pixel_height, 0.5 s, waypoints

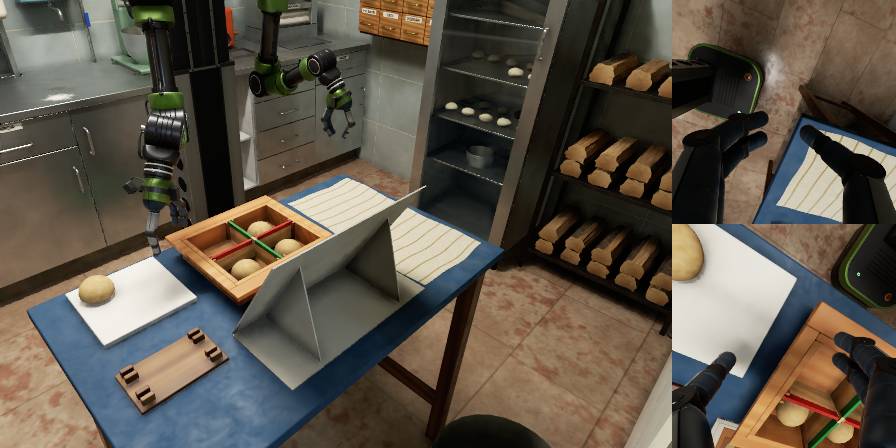R -371 621 899, 1 100 4, 17 -4 99, 99, tips 0 -59 145, 12 58 147, -12 57 147. L 27 602 1515, 0 100 0, 87 0 -50, 32, tips 0 25 146, 12 -24 146, -12 -24 146. Base. Camera 731, 2 54 84, 100 -3 0

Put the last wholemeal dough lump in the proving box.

R091265091500508500501t500500500i500500500m500500500 L337132129500500500499t500500500i500500501m500500501 B500500500
